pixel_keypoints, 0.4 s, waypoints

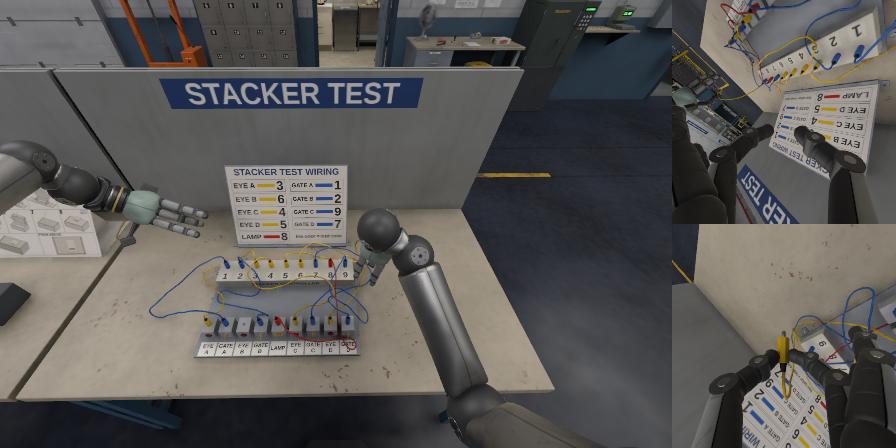R 120 76 693, 19 28 94, -56 81 -13, 8, tips 0 -14 144, 23 79 145, 0 11 146, -23 86 142. L -364 -4 673, 72 31 62, -62 -9 78, 23, tips 0 21 145, 23 -102 129, 0 -19 147, -23 -99 133. Base. Head 0 45. Camera 790, 0 -70 -71

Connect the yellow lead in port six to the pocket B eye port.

R509517469512523480507531483t500507498i500499500m500489495r500502499 L304472499357495504362497495t500500500i500500500m500500500r500497497 B500500500
